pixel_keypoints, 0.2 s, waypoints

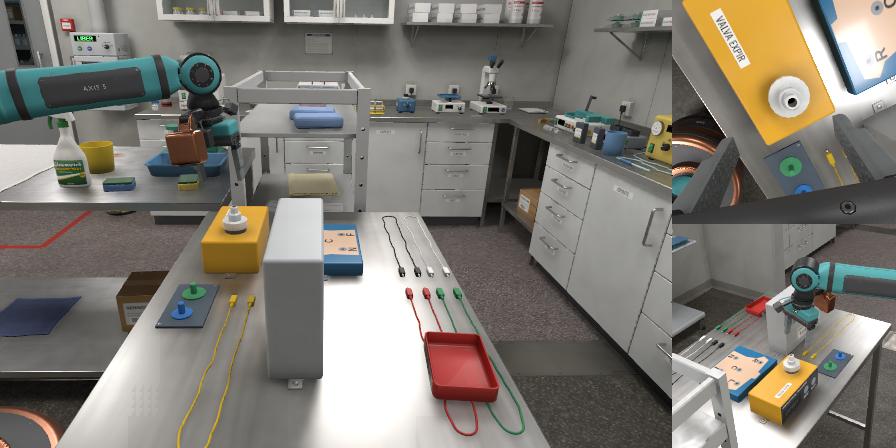R -262 -112 1034, 11 90 43, 97 -1 -23, 84. Base. Camera 1398, 2 -93 -38

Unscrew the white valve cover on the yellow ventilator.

R388365525380436535409448503
